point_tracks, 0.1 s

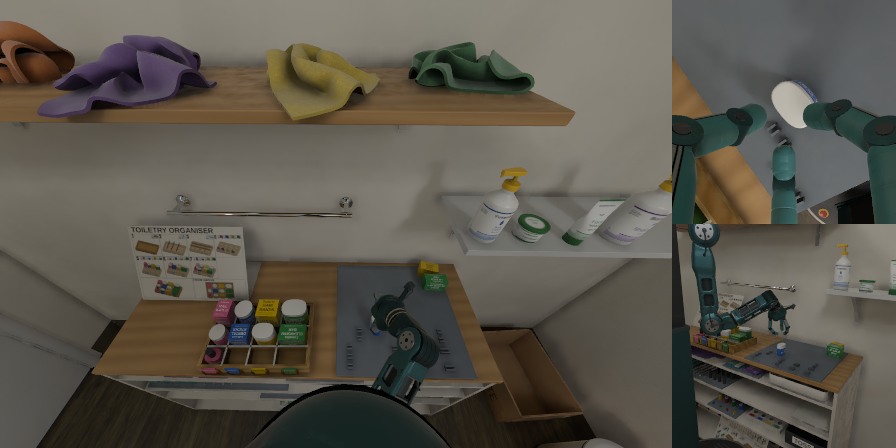R 144 280 712, 0 38 92, 34 87 -36, 32, tips 0 -24 153, 22 13 152, -20 12 152. Base. Head 8 44. Camera 845, 0 -72 -69
0: (389.8, 312.5, 0.601)
1: (377.9, 305.0, 0.722)
2: (384.8, 321.7, 0.703)
3: (0.000, -0.024, 0.153)
4: (0.022, 0.013, 0.152)
5: (-0.020, 0.012, 0.152)
base: (0.000, 0.000, 0.000)
head: (0.139, 0.767)

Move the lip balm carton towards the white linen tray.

0: (412.9, 309.6, 0.606)
1: (398.6, 300.6, 0.727)
2: (403.9, 317.8, 0.710)
3: (0.000, -0.023, 0.153)
4: (0.021, 0.012, 0.152)
5: (-0.021, 0.011, 0.152)
